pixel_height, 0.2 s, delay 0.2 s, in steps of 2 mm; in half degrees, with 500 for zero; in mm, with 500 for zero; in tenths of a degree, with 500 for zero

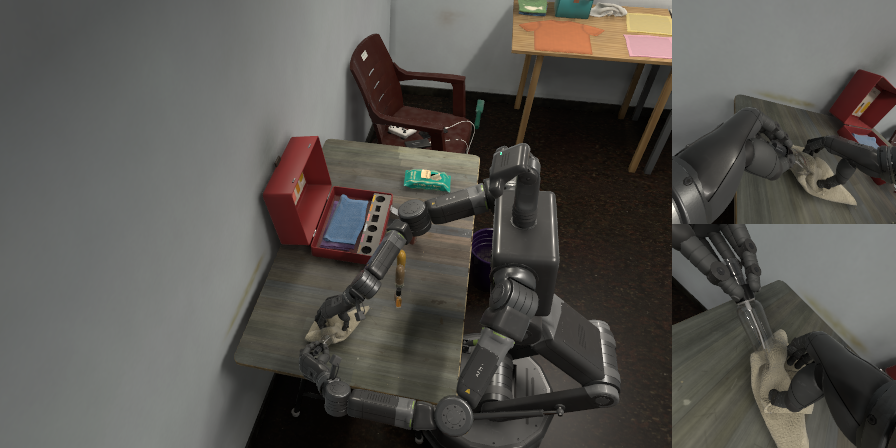R -65 1497 1023, 0 100 -5, -100 0 3, 49, tips 15 15 124, 21 79 125, 4 79 125, -12 79 122, -28 81 109. L -106 1427 909, 22 41 89, 97 0 -24, 13, tips 15 -32 124, 21 -56 125, 4 -63 125, -13 -54 121, -28 -55 109. Base. Camera 2257, -3 71 71, 100 4 0

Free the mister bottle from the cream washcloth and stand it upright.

R333328377500500500501t500500500i500500500m500499501r500500500l500500500 L318346415500500500487t501476491i499507497m501515493r500499500l500500500 B500500500
